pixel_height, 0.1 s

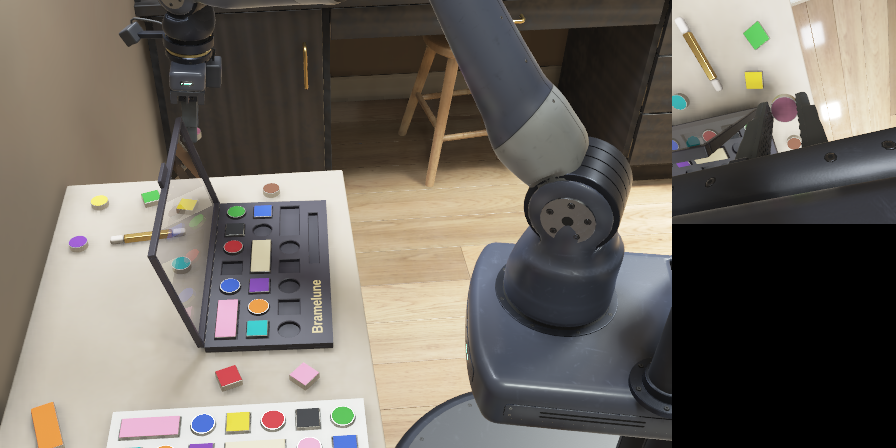R -223 663 1025, -10 99 -1, -9 0 100, 26. Base. Camera 781, -1 64 77, 100 1 0

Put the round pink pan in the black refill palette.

R222138104500501501495
